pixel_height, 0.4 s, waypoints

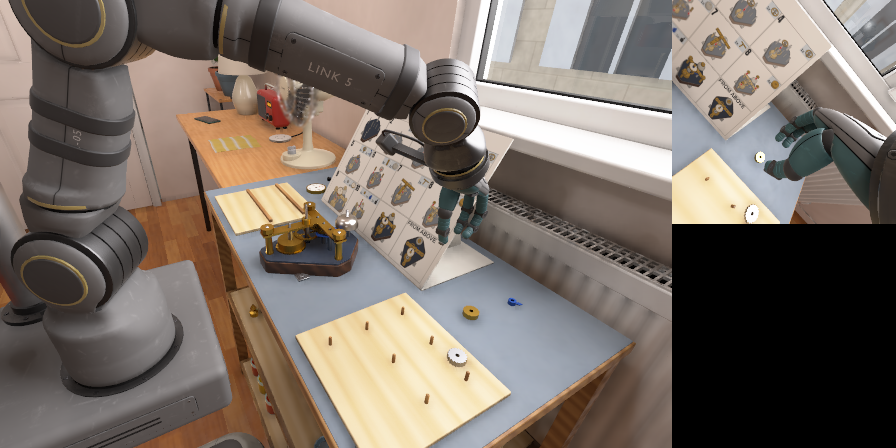R 171 259 430, -7 100 1, 81 5 58, 29, tips 13 18 105, 20 60 105, 5 61 105. Base. Camera 428, 0 50 87, 100 -1 0

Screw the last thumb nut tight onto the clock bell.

R467240173498499492499t500500500i500500500m500500500 B500500500
